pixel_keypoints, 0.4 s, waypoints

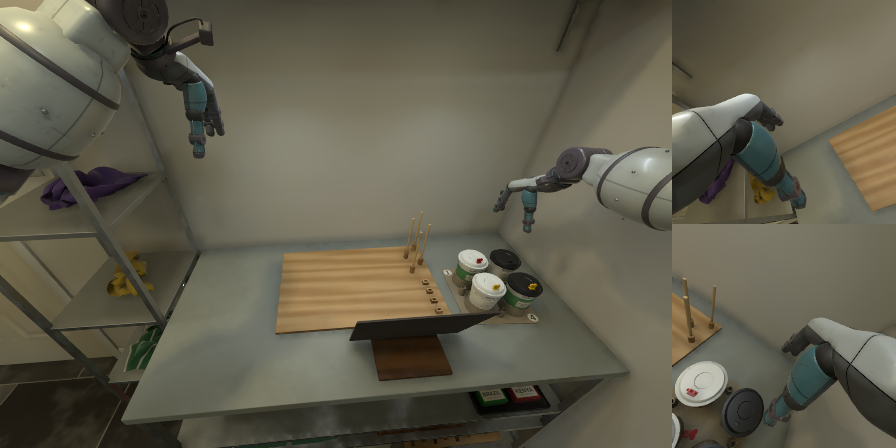R 586 -26 879, 3 83 55, -16 -54 82, 110, tips 21 -7 154, 34 121 156, 9 126 155. L -277 -186 575, 0 81 58, 12 58 -81, 119, tips 22 14 152, 30 -130 154, 6 -130 154. Base. Camera 747, 0 -81 -58

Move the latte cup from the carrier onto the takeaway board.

R658483503667544516627513497t500499500i501506498m500499500 L355276500 B500500500
